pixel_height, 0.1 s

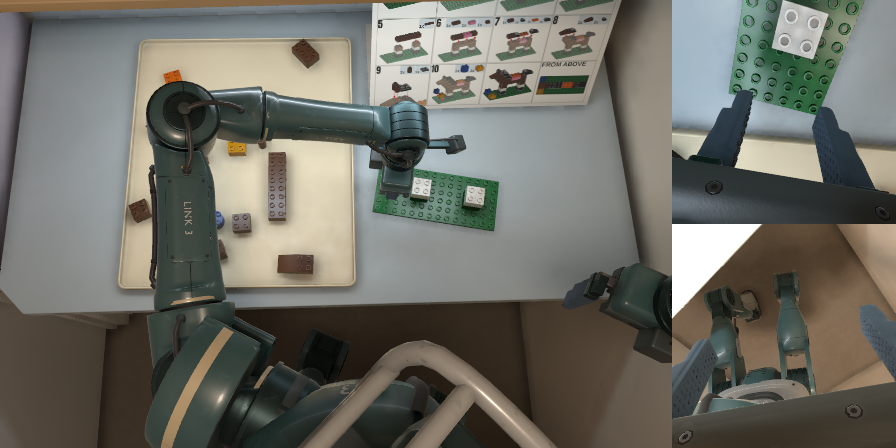R 319 652 69, 0 100 0, 89 0 -45, 110. L 98 954 350, 1 100 1, -13 2 -99, 48. Base. Camera 1028, 0 96 27, 100 0 0

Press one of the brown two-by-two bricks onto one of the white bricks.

R623322376 L357176086500495500500
